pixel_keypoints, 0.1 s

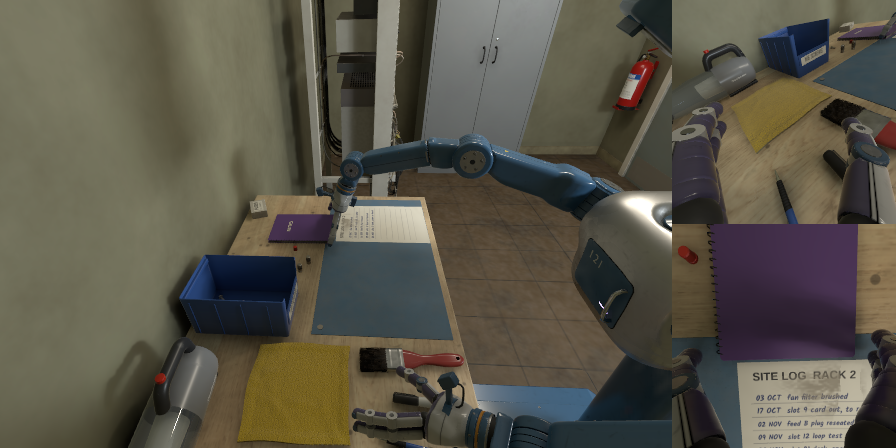R -16 9 1138, -29 76 58, 5 -60 80, 126, tips 0 -94 132, 12 94 134, -12 96 133. L 85 300 606, -80 -4 60, 60 -19 78, 126, tips 0 75 145, 12 -74 147, -12 -74 147. Camera 683, -3 -81 -58

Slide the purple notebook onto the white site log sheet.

R505462504492526504495486504t500499500i500501500m500499500 L615792500565720500525792500
